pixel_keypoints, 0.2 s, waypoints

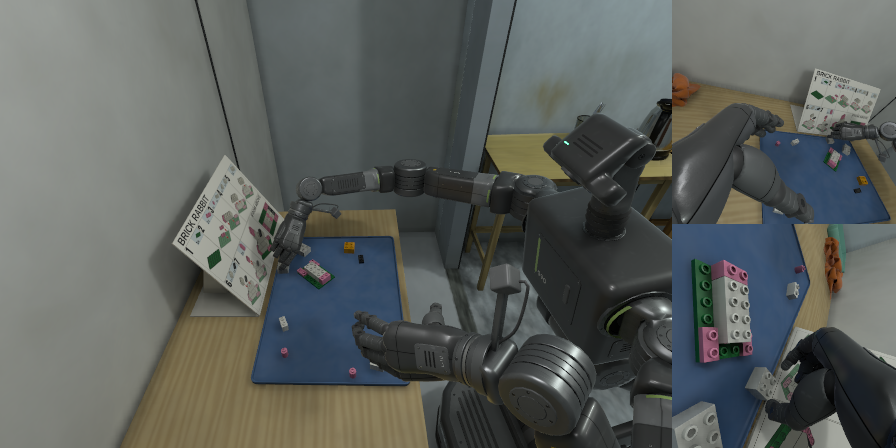R -156 105 1073, -46 69 56, -2 62 -78, 25, tips 15 19 124, 15 75 125, 6 43 74, -10 41 66, -21 39 60. L 94 136 549, -4 -10 99, 99 -14 3, 96, tips 15 12 123, 21 -106 124, 4 -106 125, -13 -107 122, -28 -104 102. Camera 789, -6 -78 -62

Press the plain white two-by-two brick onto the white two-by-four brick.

R463511501447542504445562498t500500500i500500500m500500500r500500500l500500500 L583686499598625500523642500
